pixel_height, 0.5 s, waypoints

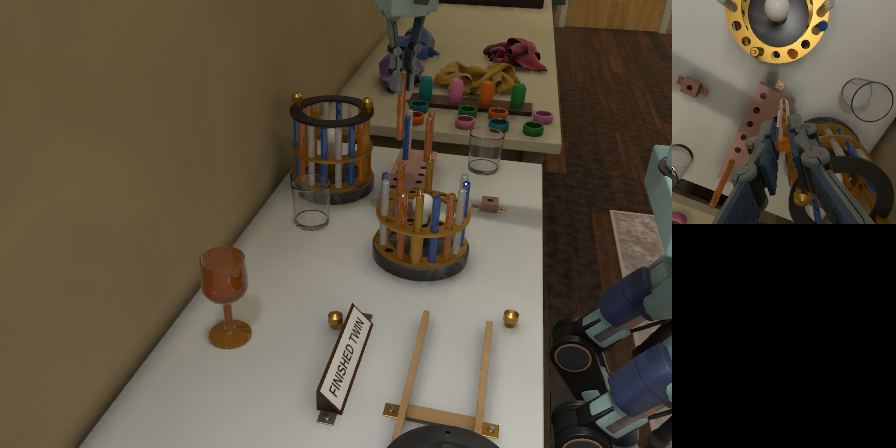R 121 372 1150, 0 100 0, -90 0 -44, 12. Base. Camera 669, 0 51 86, 100 0 0

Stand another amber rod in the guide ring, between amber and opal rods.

R396102302500494500488 B500500500
